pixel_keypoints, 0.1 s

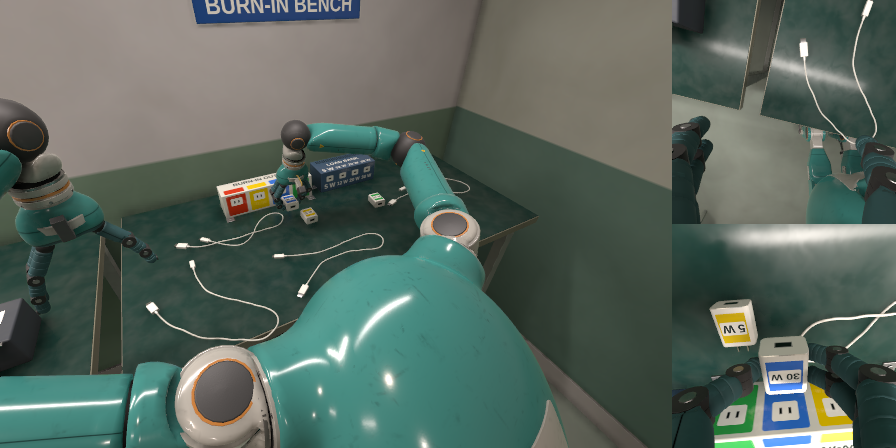R -136 -68 940, -17 63 76, -88 25 -40, 33, tips 0 -25 145, 12 25 146, -12 26 146. L -374 82 495, -1 79 61, 77 -38 51, 126, tips 0 75 145, 12 -74 147, -12 -74 147. Base. Camera 600, 2 -79 -62

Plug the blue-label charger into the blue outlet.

R456420510459462506447467512t500524491i500481494m500481494 L224484499 B500500500
